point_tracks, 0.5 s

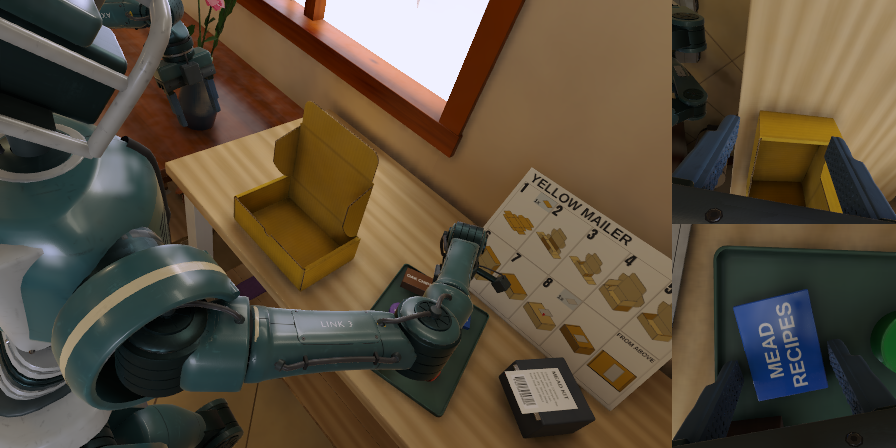R 247 183 947, 2 73 68, -31 65 -69, 69. L -295 -240 932, 12 74 66, 75 -50 43, 70. Base. Camera 773, 18 -67 -71
0: (457.2, 270.7, 0.865)
1: (450.2, 291.3, 0.978)
2: (445.1, 323.3, 0.916)
10: (178.5, 56.2, 0.853)
11: (216.4, 103.9, 0.952)
12: (179.2, 120.0, 0.913)
base: (0.000, 0.000, 0.000)

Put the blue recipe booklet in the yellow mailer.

0: (459.0, 266.7, 0.858)
1: (450.8, 292.9, 0.960)
2: (447.7, 314.8, 0.918)
10: (178.7, 56.3, 0.853)
11: (216.5, 103.9, 0.952)
12: (179.4, 120.1, 0.913)
